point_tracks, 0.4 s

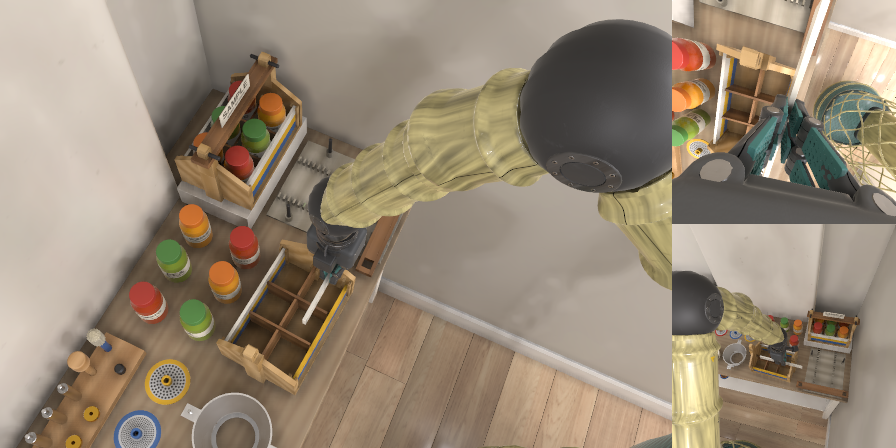R -3 73 1087, -3 43 90, 89 43 -17, 5. Camera 2003, 4 -43 -90
0: (335.4, 236.9, 0.978)
1: (326.7, 262.1, 1.089)
2: (339.6, 268.5, 1.084)

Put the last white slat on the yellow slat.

0: (323.2, 288.4, 1.008)
1: (316.6, 308.4, 1.118)
2: (326.6, 313.6, 1.115)
